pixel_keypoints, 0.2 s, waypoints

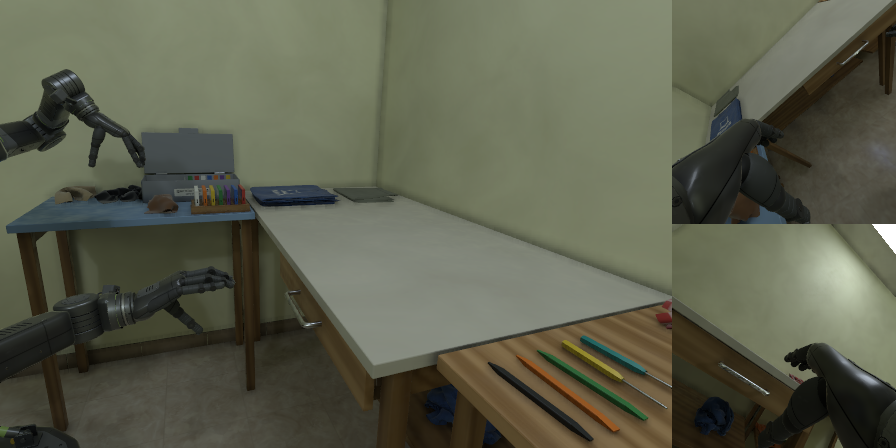R -247 160 760, 77 46 44, 52 -85 -3, 96, tips 15 -12 123, 21 105 124, 4 106 125, -12 106 122, -28 104 102. L -608 -168 1051, -3 96 26, -96 4 -28, 96, tips 15 12 123, 21 -105 125, 4 -106 125, -13 -107 122, -28 -104 102. Base. Camera 1139, 4 -96 -26

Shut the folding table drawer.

R318583499362654499391581499t500500500i500500500m500499500r500500500l500500500 L276341500t500499500i500499500m500500500r500500500l500500500 B500500500
